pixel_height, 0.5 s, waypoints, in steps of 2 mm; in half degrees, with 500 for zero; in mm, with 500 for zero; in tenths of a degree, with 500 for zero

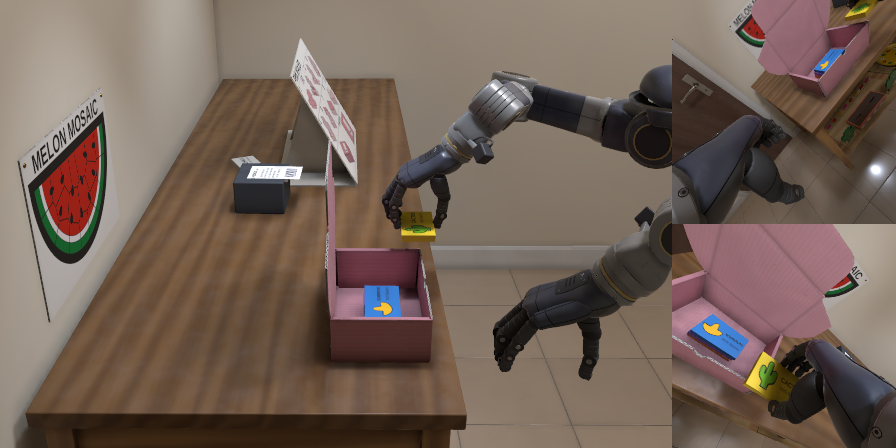R 138 556 1205, -2 100 8, -100 -2 5, 52, tips 14 14 125, 21 81 126, 4 82 125, -12 80 121, -27 79 109. L 254 547 776, -3 100 1, 94 3 -35, 76, tips 15 -2 124, 21 -92 126, 4 -93 126, -12 -93 122, -28 -94 107. Base. Camera 1464, 0 42 91, 100 1 0

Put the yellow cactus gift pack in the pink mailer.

R383255452499496501486t501518498i499490499m500495499r500499500l500500500 L546360458500500500501t500500500i500500500m500500500r500500500l500500500 B500500500
